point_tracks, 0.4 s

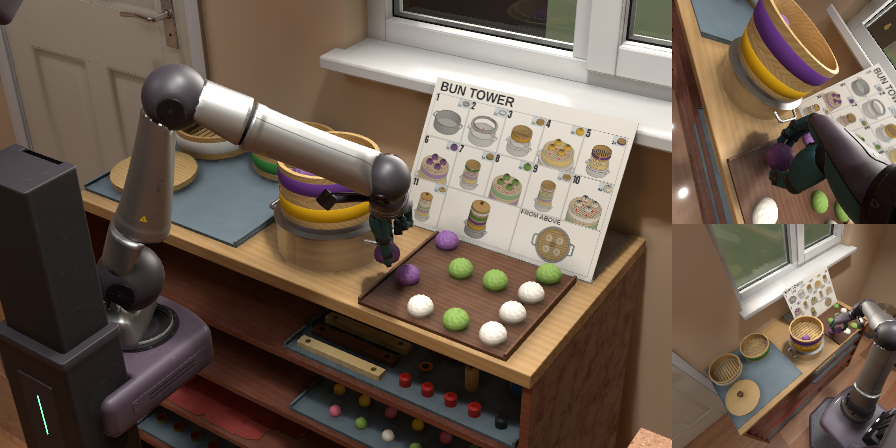R 90 48 1743, 14 85 52, -3 -52 86, 39, tips 15 19 124, 24 73 125, 6 74 125, -10 40 60, -21 40 55. Base. Camera 1045, -5 -85 -52
0: (377.6, 191.7, 1.682)
1: (386.7, 258.9, 1.718)
2: (384.2, 241.0, 1.769)
3: (0.015, 0.019, 0.124)
4: (0.024, 0.073, 0.125)
5: (0.006, 0.074, 0.125)
6: (-0.010, 0.040, 0.060)
7: (-0.021, 0.040, 0.055)
base: (0.000, 0.000, 0.000)

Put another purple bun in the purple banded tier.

0: (375.5, 123.2, 1.680)
1: (384.4, 189.6, 1.724)
2: (381.6, 177.9, 1.761)
3: (0.015, 0.025, 0.123)
4: (0.024, 0.069, 0.124)
5: (0.006, 0.071, 0.124)
6: (-0.010, 0.041, 0.059)
7: (-0.021, 0.040, 0.054)
